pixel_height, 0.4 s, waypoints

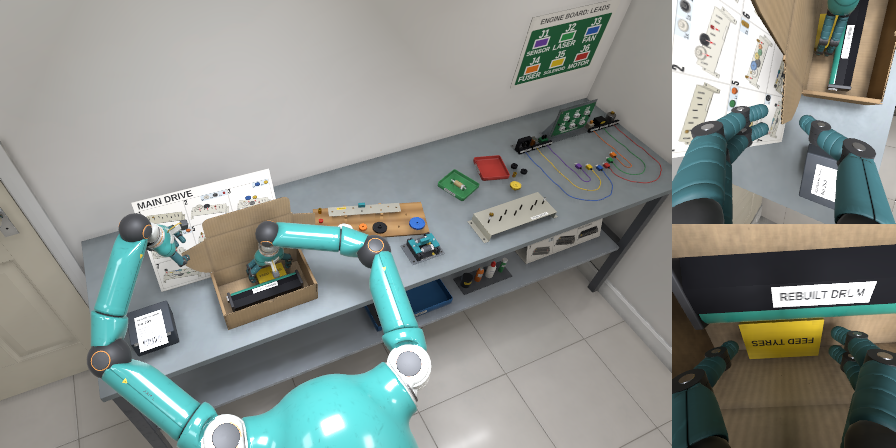R -198 1307 927, -8 98 16, -92 -1 -40, 102, tips 0 -60 145, 12 59 147, -12 59 147. L -418 1105 854, 18 89 42, 48 30 -82, 34, tips 0 26 146, 12 -25 146, -12 -25 146. Base. Camera 1345, 1 76 65, 100 -1 0

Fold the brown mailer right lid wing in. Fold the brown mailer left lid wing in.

R270260120504480498499t500502500i500498500m500498500 L181249241500500500499t500500500i500500500m500500500 B500500500
